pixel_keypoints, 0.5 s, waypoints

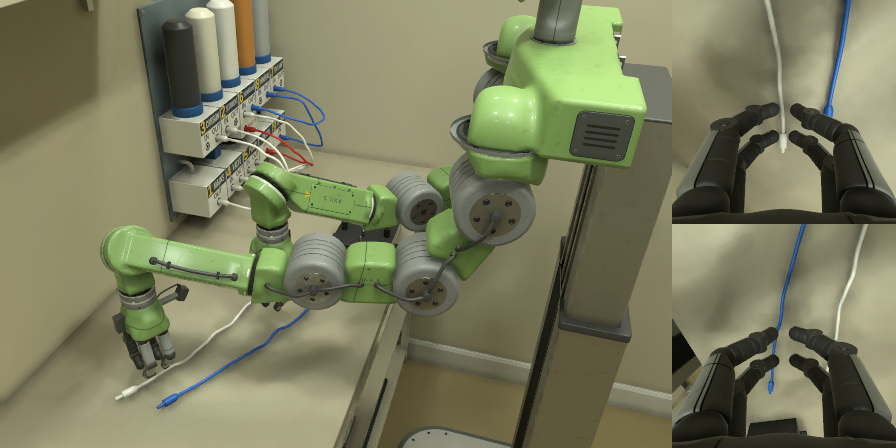R -119 147 1230, -1 84 54, -89 -25 38, 11, tips 18 -13 146, 18 14 147, -18 14 147, -18 -14 146. L -338 255 1131, -1 84 54, 66 41 -63, 11, tips 18 14 146, 18 -13 146, -18 -13 146, -18 14 147. Base. Camera 1691, 1 -84 -54

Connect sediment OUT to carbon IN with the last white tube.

R422513599430583596421579593i500500500m500501499r500500500 L305633501321716499311700502i500500500m500500500r500500500 B500500500
